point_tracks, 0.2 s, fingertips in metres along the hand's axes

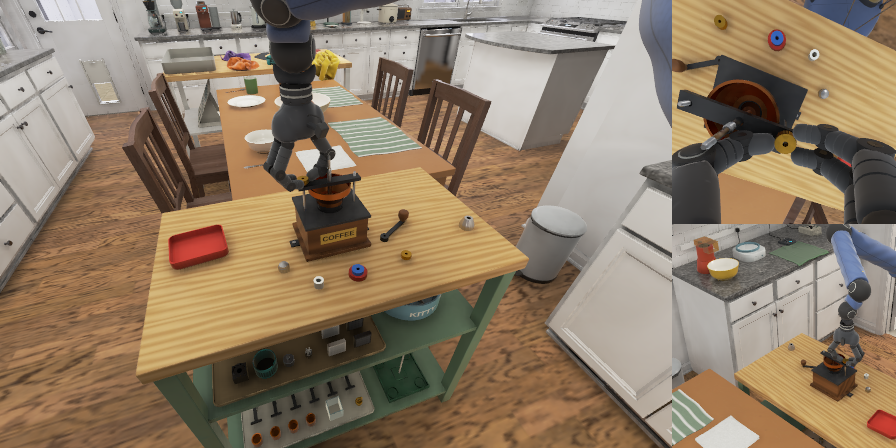R -72 -93 690, 1 79 61, -80 37 -47, 18, tips 0 -21 158, 15 20 160, -15 19 160. Base. Head -3 38. Camera 526, 0 -79 -62
0: (298.4, 129.2, 0.616)
1: (309.9, 178.8, 0.699)
2: (295.3, 184.2, 0.681)
3 thumb: (0.000, -0.021, 0.158)
4 index: (0.015, 0.020, 0.160)
5 middle: (-0.015, 0.019, 0.160)
base: (0.000, 0.000, 0.000)
head: (-0.044, 0.660)

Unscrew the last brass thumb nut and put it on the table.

0: (298.4, 129.1, 0.616)
1: (307.6, 179.5, 0.696)
2: (297.5, 183.4, 0.683)
3 thumb: (0.000, -0.013, 0.155)
4 index: (0.015, 0.013, 0.157)
5 middle: (-0.015, 0.014, 0.157)
head: (-0.041, 0.661)
